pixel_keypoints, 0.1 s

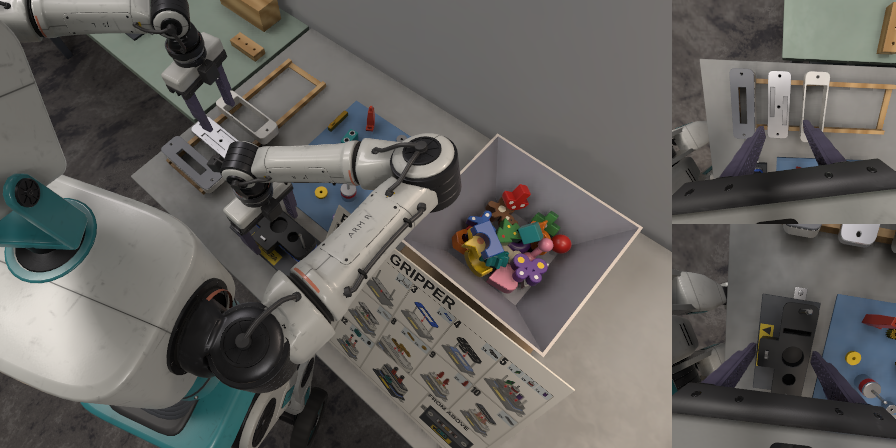R -134 13 949, 6 42 90, 67 -69 27, 101. L -265 -248 986, 7 42 90, 53 -78 33, 70. Base. Camera 900, -7 -42 -90

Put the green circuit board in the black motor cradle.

R424467495 L363275500
